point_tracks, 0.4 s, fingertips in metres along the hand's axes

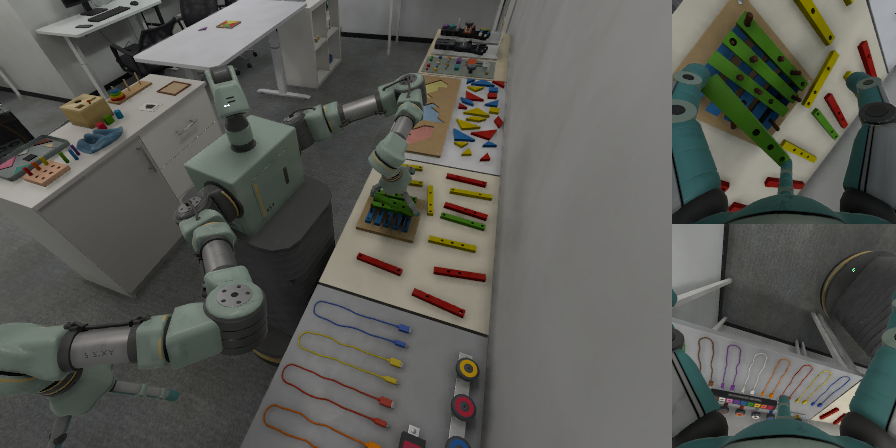R -410 331 593, 5 65 75, 49 -67 55, 142, tips 0 -108 127, 96 55 129, -96 55 129. L 210 -101 1020, 33 29 90, 49 -86 9, 142, tips 0 80 146, 80 -41 141, -81 -42 141. Base. Camera 838, -5 -66 -75
0: (75.4, 380.2, 0.502)
1: (78.0, 443.0, 0.548)
2: (153.2, 358.6, 0.637)
3 thumb: (0.000, -0.108, 0.127)
4 index: (0.096, 0.055, 0.129)
5 middle: (-0.096, 0.055, 0.129)
10: (393.3, 176.6, 0.912)
11: (411.2, 170.9, 1.027)
12: (387.6, 213.4, 1.012)
13 thumb: (0.000, 0.080, 0.146)
14 index: (0.080, -0.041, 0.141)
15 middle: (-0.081, -0.042, 0.141)
base: (0.000, 0.000, 0.000)

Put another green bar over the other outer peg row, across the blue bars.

0: (75.4, 380.1, 0.502)
1: (77.9, 442.9, 0.548)
2: (153.2, 358.6, 0.637)
3 thumb: (0.000, -0.109, 0.127)
4 index: (0.096, 0.055, 0.128)
5 middle: (-0.096, 0.055, 0.128)
10: (387.9, 182.6, 0.904)
11: (397.4, 173.5, 1.031)
12: (383.7, 219.5, 1.003)
14 index: (0.067, -0.039, 0.146)
15 middle: (-0.067, -0.039, 0.147)
